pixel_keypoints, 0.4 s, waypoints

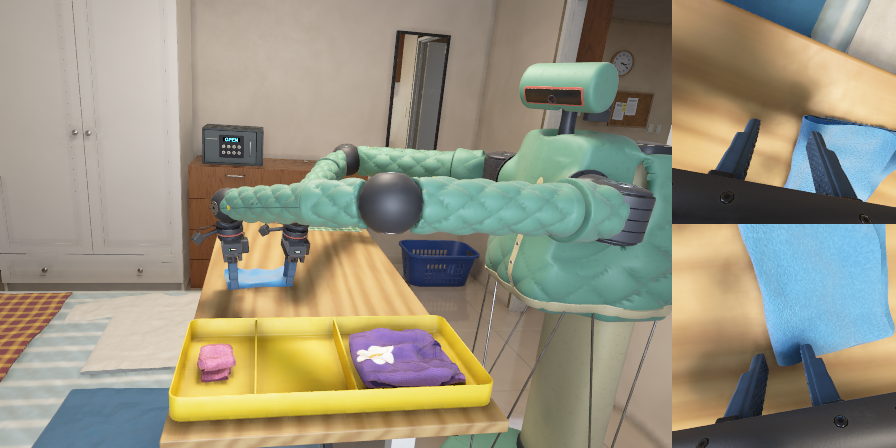R -136 149 1308, -17 92 36, -27 -40 88, 34. L -276 149 1234, 0 95 30, -29 -29 91, 47. Base. Camera 546, 7 -96 -28

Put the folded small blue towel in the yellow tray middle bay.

R458527504454591504450577504 L394525504396580503398595503 B500500500
